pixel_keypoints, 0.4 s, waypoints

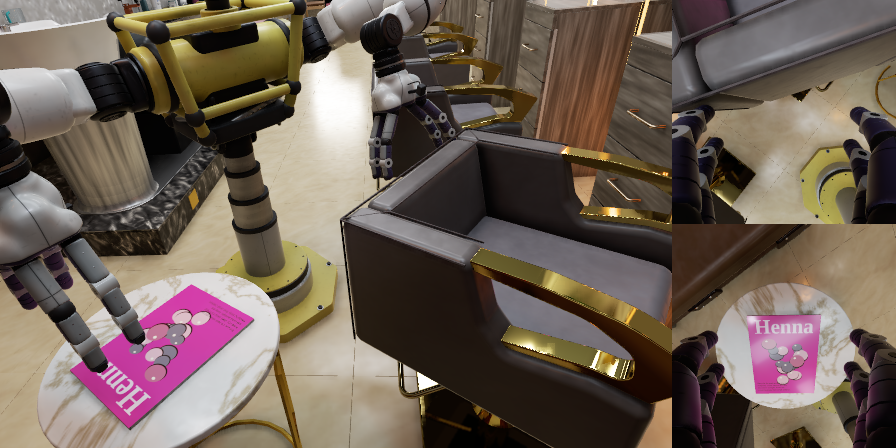R -410 141 656, 10 84 54, -80 -26 54, 202, tips 29 -117 234, 29 117 234, -29 116 235, -29 -117 235. L 225 -194 1192, 32 89 33, -84 42 -35, 202, tips 29 117 234, 29 -122 233, -29 -117 235, -29 117 235. Camera 662, -10 -84 -54

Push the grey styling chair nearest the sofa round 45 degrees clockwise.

R206541500277674500212595500i500500500m500500500r500500500 L584330509563411513622373501t500500500i500499500m500501499r500500499
